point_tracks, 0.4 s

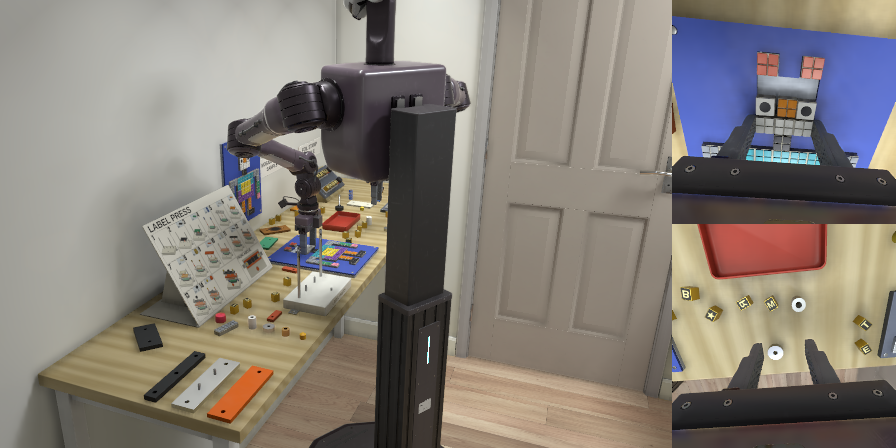R 149 -91 2198, -1 94 34, 37 -31 88, 47. L -92 76 1980, -1 94 34, 37 -31 88, 63. Base. Camera 766, 1 -94 -34
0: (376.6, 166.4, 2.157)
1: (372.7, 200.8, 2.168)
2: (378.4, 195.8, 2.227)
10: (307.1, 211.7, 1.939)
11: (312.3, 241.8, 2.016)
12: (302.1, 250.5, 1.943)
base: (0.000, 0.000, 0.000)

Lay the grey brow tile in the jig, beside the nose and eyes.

0: (376.6, 166.4, 2.158)
1: (372.7, 200.8, 2.169)
2: (378.4, 195.7, 2.227)
10: (307.1, 211.0, 1.938)
11: (313.2, 240.4, 2.022)
12: (301.2, 250.6, 1.936)
